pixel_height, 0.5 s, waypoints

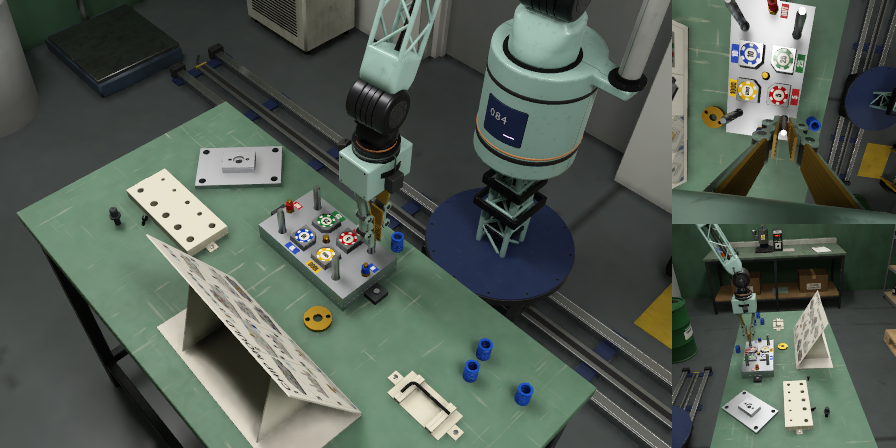R 63 1092 943, 0 100 -1, 73 1 68, 15. Base. Camera 1198, -1 75 66, 100 1 0

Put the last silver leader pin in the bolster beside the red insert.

R371235098500500500485 B500500500
